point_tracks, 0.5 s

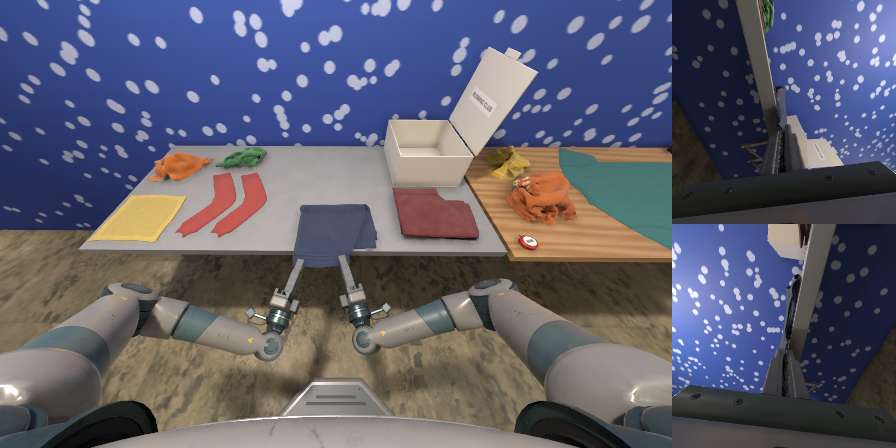R 22 124 776, -26 -78 57, 0 59 81, 6. L -121 136 766, 26 -78 57, -1 -59 -81, 5. Base. Head 0 49. Camera 670, 0 -66 -75
0: (351.6, 292.0, 0.707)
1: (341.4, 257.1, 0.765)
2: (341.2, 260.6, 0.786)
10: (286.1, 296.7, 0.698)
11: (299.1, 261.1, 0.756)
12: (300.0, 264.3, 0.776)
base: (0.000, 0.000, 0.000)
head: (0.001, 0.849)

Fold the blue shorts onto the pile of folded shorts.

0: (352.0, 286.7, 0.691)
1: (341.4, 252.8, 0.757)
2: (341.3, 256.7, 0.776)
10: (284.9, 291.2, 0.679)
11: (298.8, 256.8, 0.748)
12: (299.5, 259.9, 0.763)
